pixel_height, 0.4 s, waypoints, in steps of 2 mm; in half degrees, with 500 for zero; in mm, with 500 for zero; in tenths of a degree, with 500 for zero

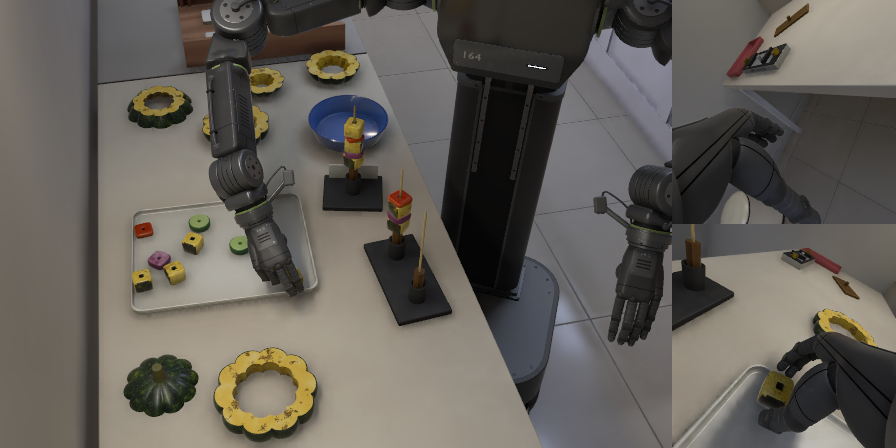R -74 1024 929, 28 96 8, 28 0 -96, 46, tips 13 10 105, 20 68 106, 6 68 105, -8 34 56, -18 32 50. L 438 964 799, 0 100 0, 31 0 95, 81, tips 13 10 103, 18 -89 104, 3 -90 105, -11 -90 102, -24 -88 86. Base. Camera 1850, 0 70 72, 100 0 0

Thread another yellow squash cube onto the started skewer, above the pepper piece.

R291276412500500500468t500516500i500482500m500491500r500500500l500500500 L617311443 B500500500
